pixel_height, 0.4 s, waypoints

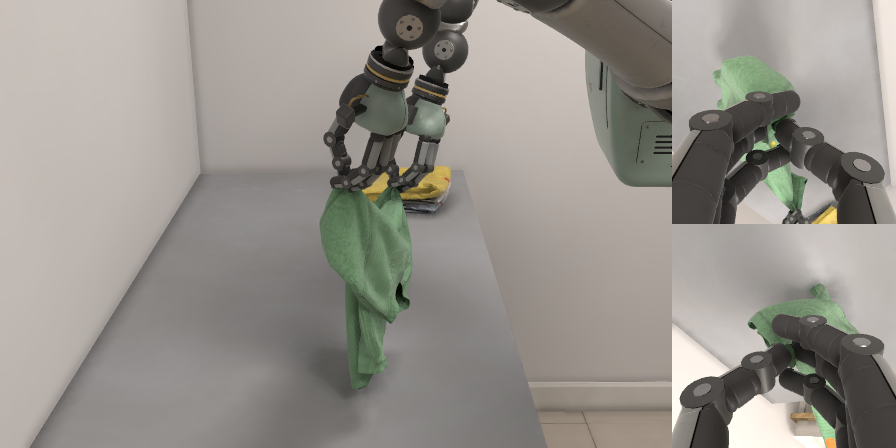R 92 474 1560, -36 93 -10, 81 25 -53, 0, tips 0 -4 142, 23 1 144, 0 13 148, -23 2 144. L 4 363 1223, -35 91 22, -76 -41 50, 0, tips 0 2 142, 23 1 144, 0 -13 149, -23 1 144. Base. Camera 763, -1 33 94, 100 3 0

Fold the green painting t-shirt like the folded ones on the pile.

R394147338500487506500t500508497i500500500m500487495r500500500 L353170406508493499500t500492496i500499500m500514495r500500500 B500500500
